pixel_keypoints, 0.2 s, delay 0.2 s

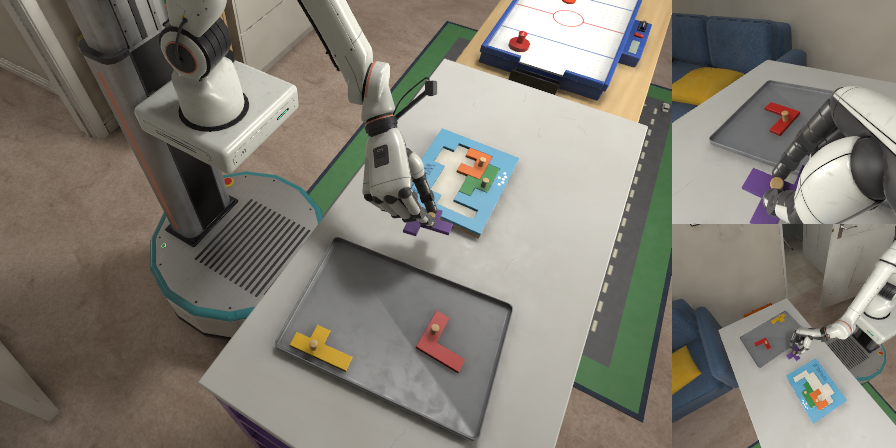R 191 -19 936, 58 63 52, -30 75 -59, 3, tips 21 47 176, 23 79 178, 9 64 89, -15 60 80, -31 60 72. Base. Camera 856, 0 -58 -82

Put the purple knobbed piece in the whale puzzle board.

R579374560606429554605436558t502508498i501494498m500500500r500500500l501500500 B500500500
